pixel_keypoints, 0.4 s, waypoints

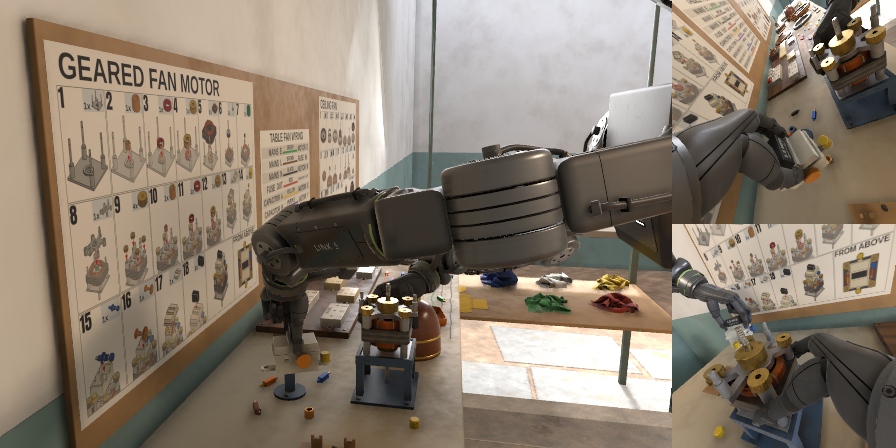R 93 172 948, -17 69 -70, -98 -4 19, 78, tips 16 -6 105, 21 88 105, 7 82 105, -9 36 47, -19 35 43. L -61 172 804, 2 98 20, 17 20 -97, 37, tips 13 -14 105, 20 -64 105, 5 -63 105, -9 -36 47, -18 -35 43. Camera 453, 0 -98 -18

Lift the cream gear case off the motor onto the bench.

R559575497578655499530650496t499547498i498476504m498477497r500500500l500500501 L420641471426769480421748461t501480495i499511498m499511497r500501500l500500500
